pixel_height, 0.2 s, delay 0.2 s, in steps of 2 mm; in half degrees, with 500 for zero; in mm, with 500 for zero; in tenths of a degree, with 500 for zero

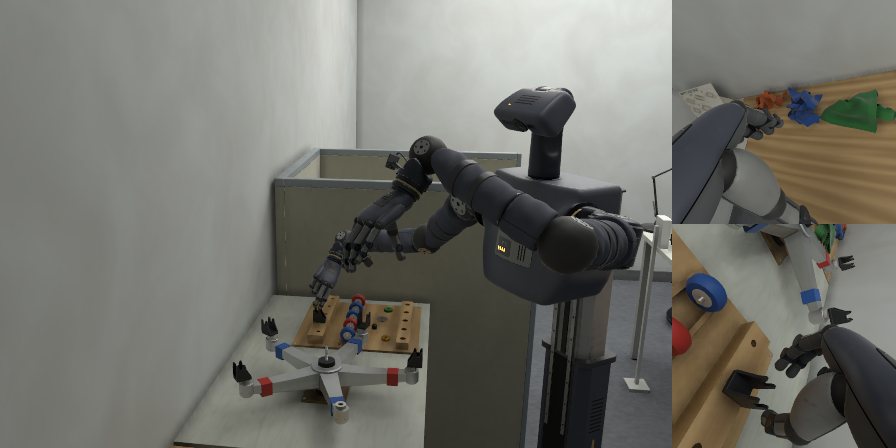R -52 811 2040, -42 91 6, -16 -1 -99, 44, tips 15 17 124, 23 76 125, 6 76 126, -10 40 66, -21 39 59. L 73 393 1205, 0 100 0, 90 0 43, 96, tips 15 12 123, 21 -106 124, 4 -106 125, -13 -107 122, -28 -104 102. Base. Camera 1672, 0 26 97, 100 0 0

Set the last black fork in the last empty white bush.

R319303426501501500500t500500500m500501500r500500500l500500500 L373258640 B500500500
